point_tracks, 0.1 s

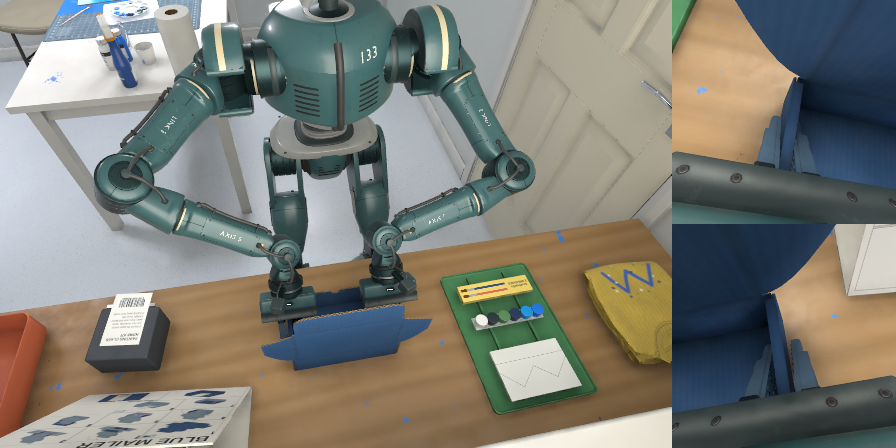R -90 256 833, 8 97 24, -98 12 -16, 18. L 118 230 849, 11 97 22, -99 13 -10, 9. Base. Camera 1576, 0 -62 -79
0: (286.0, 292.2, 0.805)
1: (301.0, 343.9, 0.836)
2: (282.9, 346.8, 0.830)
10: (385.9, 277.9, 0.823)
11: (383.7, 331.7, 0.848)
12: (397.0, 329.5, 0.851)
base: (0.000, 0.000, 0.000)

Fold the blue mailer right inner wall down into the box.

0: (287.0, 297.1, 0.821)
1: (301.0, 348.9, 0.848)
2: (283.1, 351.6, 0.842)
10: (385.5, 278.9, 0.828)
11: (385.6, 332.3, 0.853)
12: (394.7, 330.7, 0.855)
